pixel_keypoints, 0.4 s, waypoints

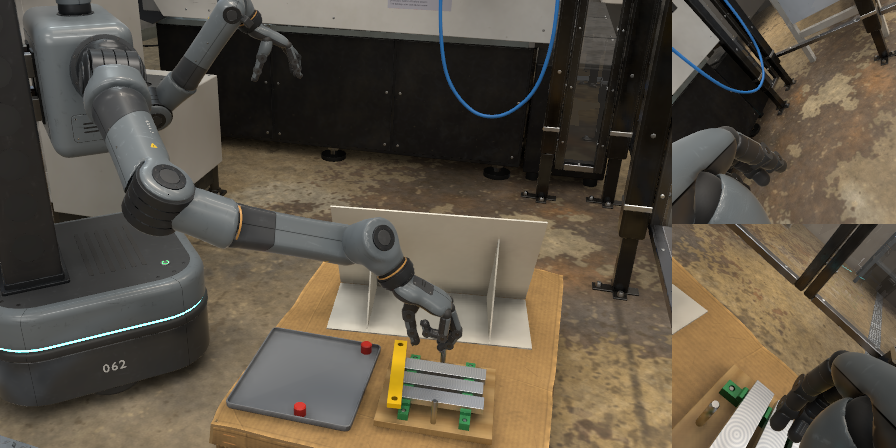R 164 204 1275, 0 90 43, 98 8 -17, 29, tips 17 24 124, 25 69 125, 6 70 124, -13 40 67. L -154 -388 1863, -1 90 43, -89 19 -41, 96, tips 17 13 122, 29 -106 123, 6 -107 125, -18 -107 121. Base. Camera 1000, 1 -90 -43

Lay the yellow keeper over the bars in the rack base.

R564587513546671512577675513t500498500i500504500m500502500r500500500 L439206500 B500500500
